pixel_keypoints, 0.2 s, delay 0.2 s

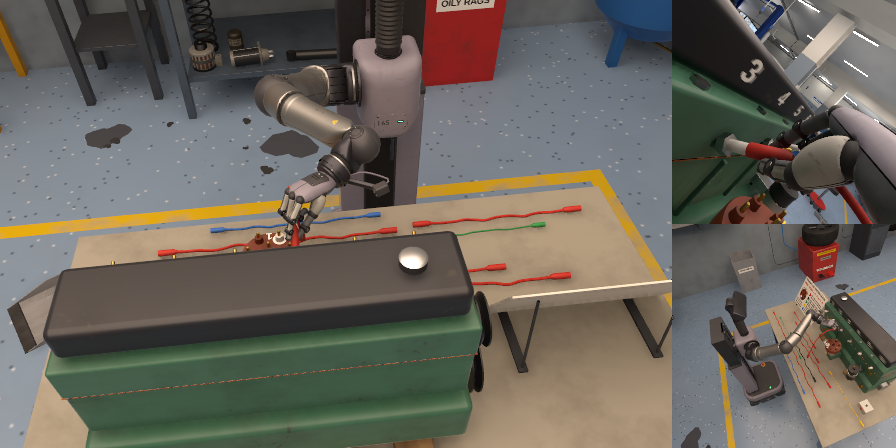R -72 15 1064, -34 90 26, -69 -4 -73, 0, tips 18 33 105, 18 56 107, 5 28 60, -8 27 75. Base. Camera 1102, -4 -69 -72

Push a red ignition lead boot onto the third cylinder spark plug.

R482415501465509503454508499t498503498i500493499m500501504r500499498 B500500500
